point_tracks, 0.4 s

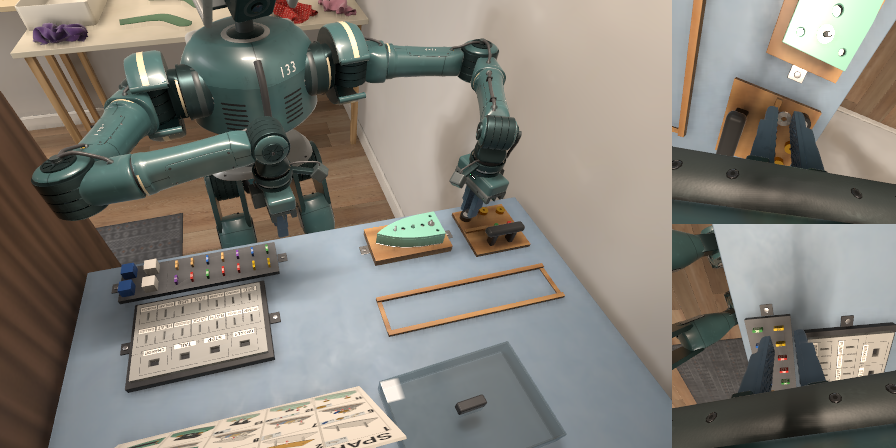R -112 3 793, -1 66 75, 35 70 -62, 23. L 308 -35 905, 0 67 74, -39 -68 62, 15. Base. Camera 743, 0 -67 -74
0: (273.1, 180.2, 0.703)
1: (276.9, 217.2, 0.806)
2: (282.6, 232.1, 0.780)
10: (483.1, 167.5, 0.815)
11: (464.2, 203.0, 0.915)
12: (473.2, 212.8, 0.894)
base: (0.000, 0.000, 0.000)

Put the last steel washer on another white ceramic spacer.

0: (273.1, 180.2, 0.703)
1: (277.0, 217.2, 0.806)
2: (282.6, 232.1, 0.780)
10: (439.6, 170.8, 0.798)
11: (426.0, 206.9, 0.897)
12: (432.1, 216.2, 0.878)
